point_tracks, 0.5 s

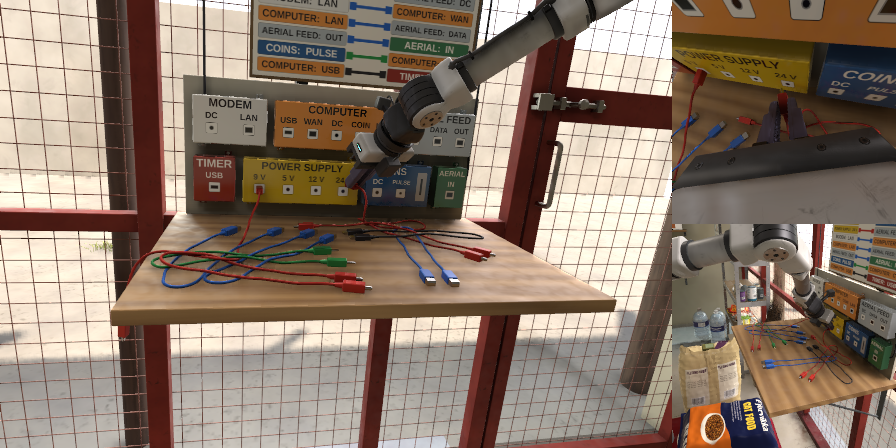R 38 -86 848, -45 48 75, 82 -9 56, 12. Base. Camera 231, 7 -96 -26
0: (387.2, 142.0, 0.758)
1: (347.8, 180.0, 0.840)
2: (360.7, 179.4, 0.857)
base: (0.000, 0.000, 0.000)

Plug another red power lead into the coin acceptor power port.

0: (400.9, 153.7, 0.765)
1: (377.5, 188.9, 0.867)
2: (386.9, 189.1, 0.871)
